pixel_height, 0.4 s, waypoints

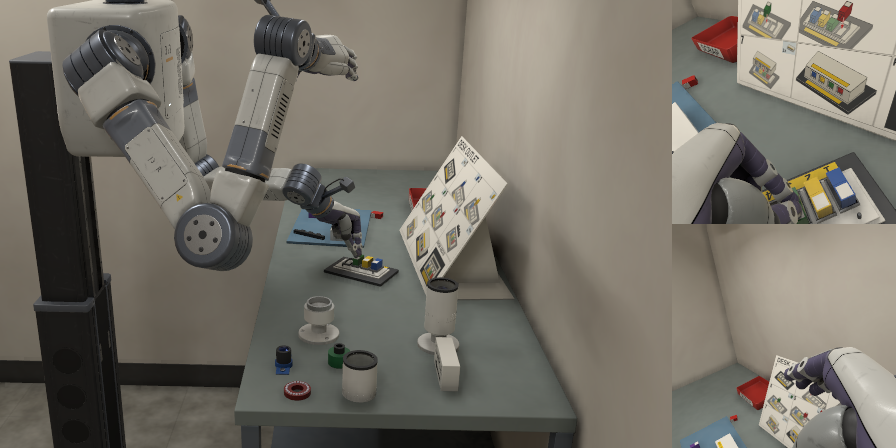R -35 206 1361, -19 63 75, 84 -29 45, 96, tips 15 -12 123, 21 106 124, 4 106 125, -13 107 122, -28 104 102. L 61 649 1594, 32 93 -18, -50 0 -87, 0, tips 16 -42 124, 17 -51 125, 6 -45 63, -10 -43 56, -22 -42 51. Base. Camera 700, 1 34 94, 100 -2 0

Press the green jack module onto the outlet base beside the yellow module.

R317074493500500501500 L356245063501500503504t499509501i499490500m500501509r500502506l501502505 B500499500
